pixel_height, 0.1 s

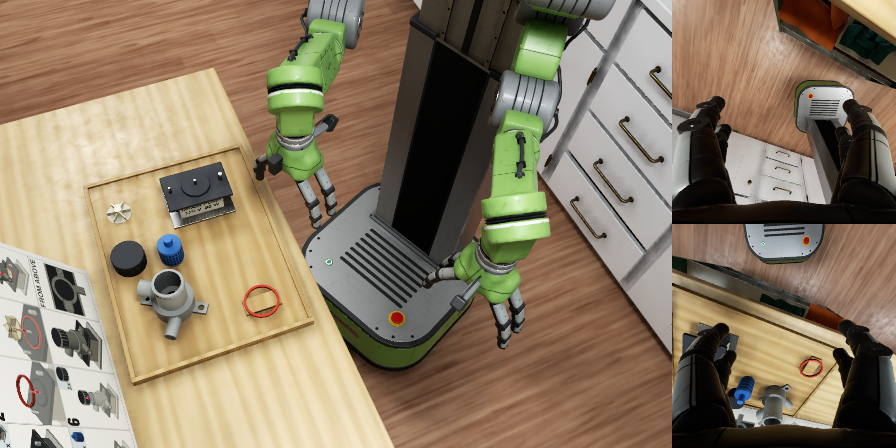R -19 973 680, 0 100 1, 72 0 -69, 123, tips 18 -70 147, 18 69 147, -18 69 147, -18 -69 147. L 268 966 468, 0 100 0, -74 0 68, 126, tips 18 74 147, 18 -74 147, -18 -74 147, -18 74 147. Base. Camera 1114, 5 84 53, 100 -5 0

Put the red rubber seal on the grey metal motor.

R285217121499507499481t500510500i500489500m500489500r500511500 L471304147500500500500 B500500500
